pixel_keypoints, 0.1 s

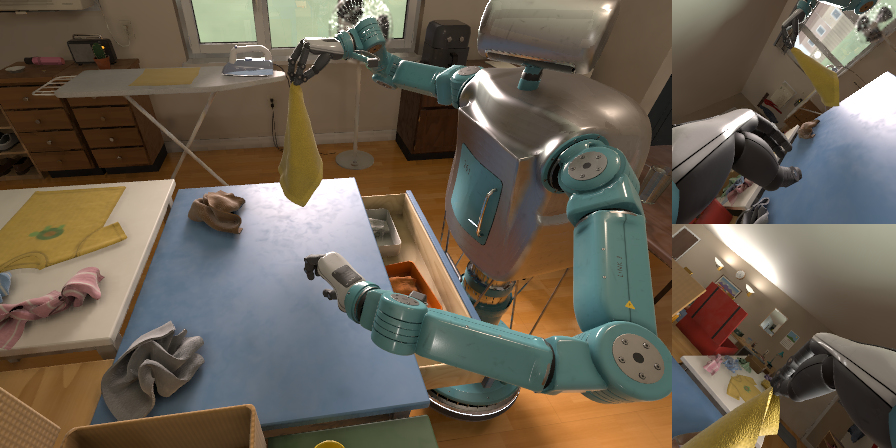R -98 -356 877, -61 75 26, -68 -32 -66, 0, tips 13 41 125, 21 45 124, 5 48 125. L -27 113 681, -37 36 86, 51 85 -13, 26, tips 15 -26 125, 21 -67 125, 4 -68 125. Base. Camera 785, 1 -78 -63

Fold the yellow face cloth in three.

R489217541465283541459276542t507541476i496477486m500486491 L510562501491601500479570501t500501500i500500500m500500500 B500500500
